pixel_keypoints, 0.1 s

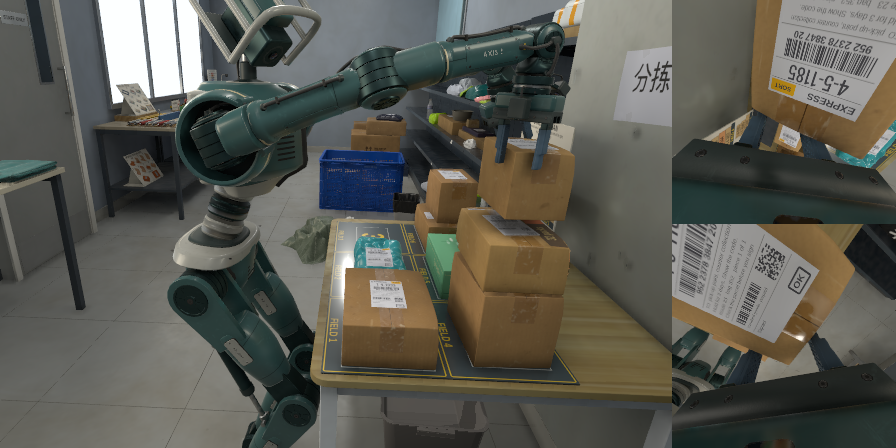R 348 -122 835, -6 95 31, 67 26 -69, 63. L 418 -175 1009, 35 87 35, -94 32 13, 44. Base. Camera 1307, 3 -94 -34

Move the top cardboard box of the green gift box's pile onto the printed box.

R689304512659395509697405516 L668310492663394492693378491 B496485486
